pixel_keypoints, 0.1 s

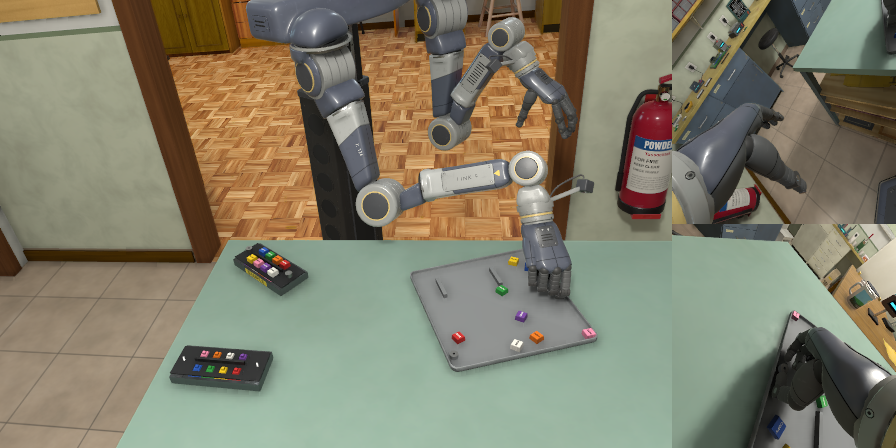R 414 127 1109, 13 82 56, 8 55 -83, 9, tips 18 30 107, 18 65 108, 6 43 74, -10 40 66, -22 39 60. L 495 -230 1382, 12 82 56, -72 -31 62, 96, tips 15 12 123, 21 -106 124, 4 -106 125, -13 -107 122, -28 -104 102. Base. Camera 775, -12 -82 -55

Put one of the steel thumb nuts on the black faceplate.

R718522500710591498715603503t500500500i500500501m500500500r500500501l500500500 L708284500682348500727363500 B500500500
